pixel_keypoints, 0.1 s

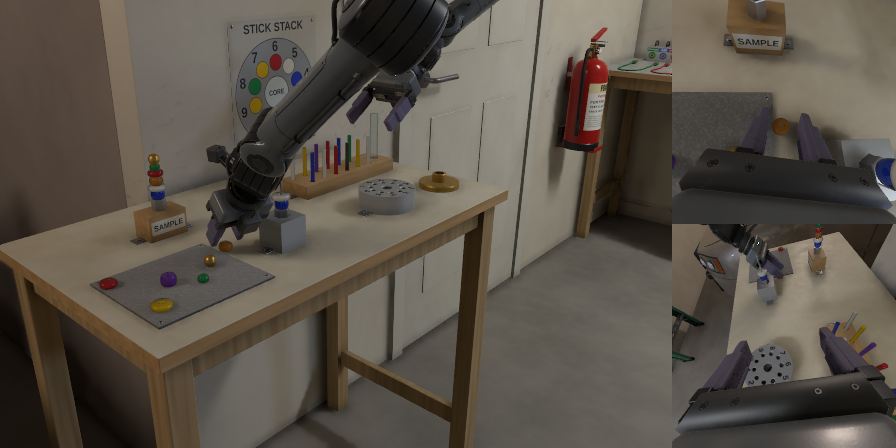R 74 -221 1347, -56 75 -34, -73 -25 64, 94. L -196 17 1135, -39 50 78, 81 -23 55, 39. Base. Camera 469, -1 -93 -37

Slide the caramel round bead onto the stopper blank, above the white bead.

R564285500 L407466504403514503373525503
